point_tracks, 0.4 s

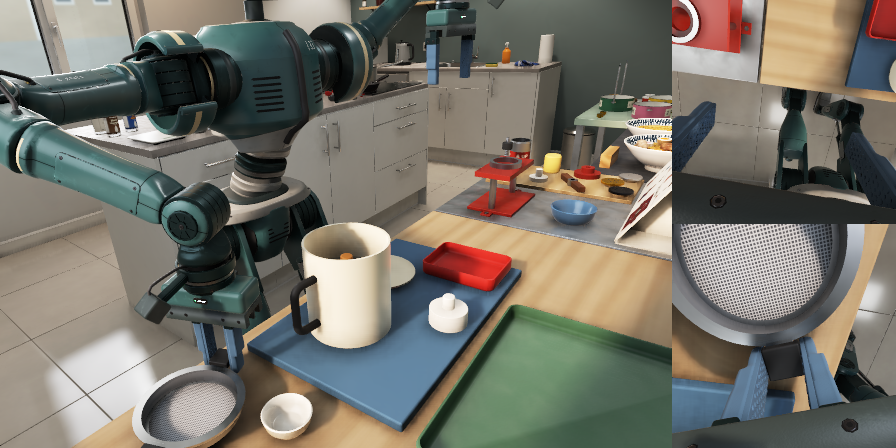R -149 180 602, 5 92 40, -96 -7 27, 27. L 232 -304 924, 6 92 39, -70 32 -64, 110. Base. Camera 424, -6 -92 -39
0: (208.3, 280.0, 0.554)
1: (238.8, 361.0, 0.595)
2: (207.1, 355.8, 0.608)
10: (451.2, 8.9, 0.877)
11: (430.9, 77.4, 0.882)
12: (465.1, 70.6, 0.966)
base: (0.000, 0.000, 0.000)

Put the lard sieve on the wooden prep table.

0: (209.6, 287.3, 0.559)
1: (244.7, 368.1, 0.598)
2: (203.9, 361.3, 0.614)
10: (451.2, 9.0, 0.877)
11: (430.8, 77.5, 0.882)
12: (465.1, 70.6, 0.966)
